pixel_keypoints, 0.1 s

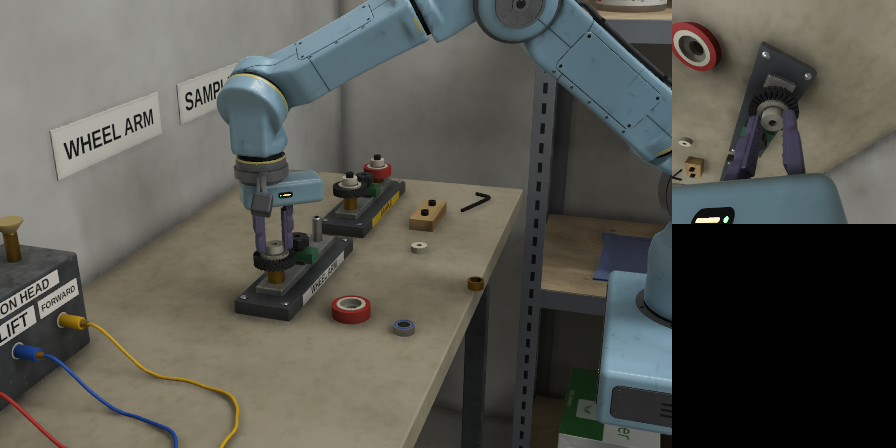R -94 23 1047, 2 93 36, -95 13 -28, 24. Camera 1337, -3 -93 -36

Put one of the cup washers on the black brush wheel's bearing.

R423395500448522501408529498
